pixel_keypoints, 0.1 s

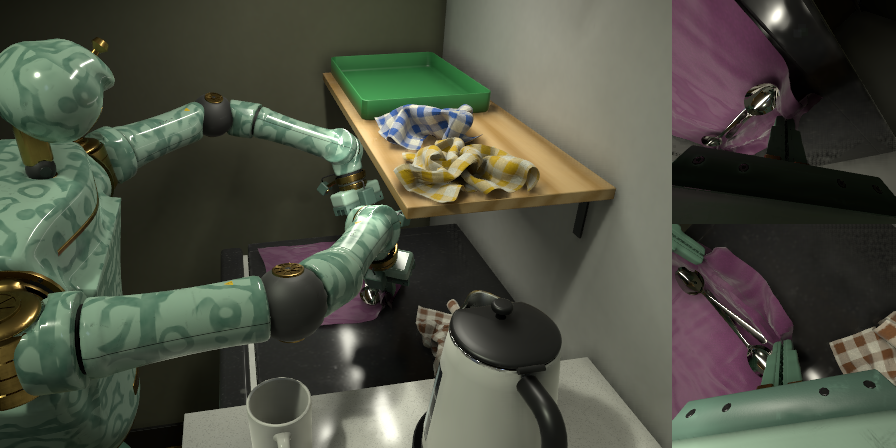R 102 126 1103, 20 57 80, 92 17 -35, 2. L 75 32 1268, 30 94 17, 74 -34 58, 2. Base. Camera 679, -1 -87 -48

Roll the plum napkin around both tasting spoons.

R539540494541587495553591493 L513438495531513493526516496 B500500500
